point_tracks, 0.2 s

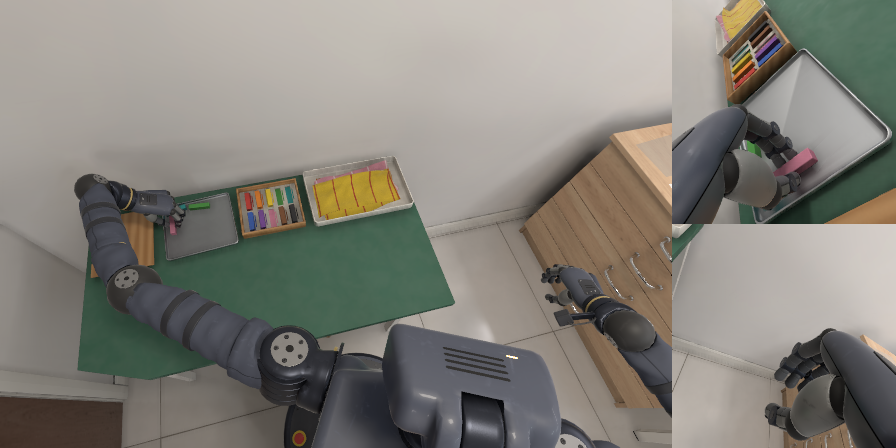R 523 158 859, -2 32 95, 6 -95 32, 25, tips 15 27 125, 21 67 125, 4 67 125, -12 67 121, -28 69 109. L -471 -2 1001, -4 44 90, -97 20 -14, 9, tips 15 -35 124, 24 -60 125, 6 -59 126, -10 -41 58, -21 -40 53. Base. Camera 924, 3 -47 -88
0: (581.7, 279.3, 0.745)
1: (549.2, 296.5, 0.852)
2: (546.7, 278.2, 0.866)
3: (0.015, 0.027, 0.125)
4: (0.021, 0.067, 0.125)
5: (0.004, 0.067, 0.125)
6: (-0.012, 0.067, 0.121)
7: (-0.028, 0.069, 0.109)
10: (152.9, 201.3, 0.893)
11: (165.3, 223.2, 0.998)
12: (176.0, 221.2, 1.003)
13: (0.015, -0.035, 0.124)
14: (0.024, -0.060, 0.125)
15: (0.006, -0.059, 0.126)
16: (-0.010, -0.041, 0.058)
17: (-0.021, -0.040, 0.053)
base: (0.000, 0.000, 0.000)

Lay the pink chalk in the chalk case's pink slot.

0: (581.8, 279.4, 0.745)
1: (549.2, 296.6, 0.852)
2: (546.7, 278.2, 0.866)
3: (0.015, 0.026, 0.124)
10: (153.0, 198.2, 0.881)
11: (167.3, 220.3, 0.987)
12: (174.6, 218.9, 0.990)
13: (0.017, -0.048, 0.120)
14: (0.023, -0.054, 0.124)
15: (0.006, -0.052, 0.123)
16: (-0.011, -0.042, 0.056)
17: (-0.021, -0.041, 0.051)
